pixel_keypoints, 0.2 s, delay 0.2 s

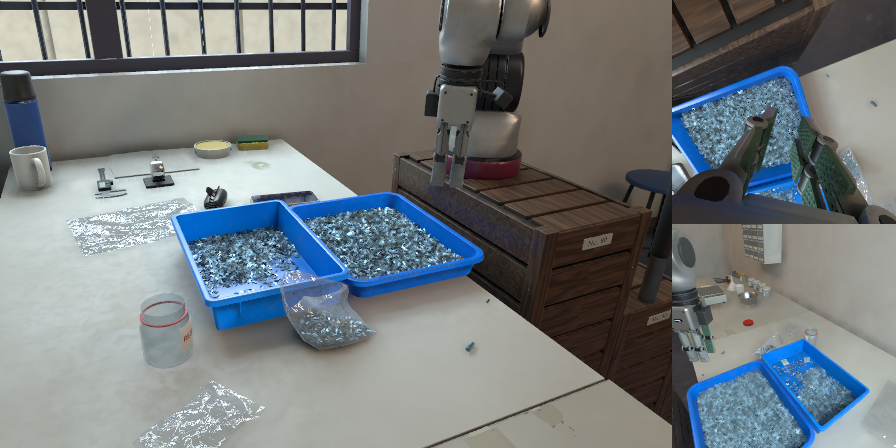R 188 -88 889, -3 90 44, -22 43 -88, 28. Camera 477, 2 -91 -41

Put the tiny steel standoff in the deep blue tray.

R649395468642491468634508471
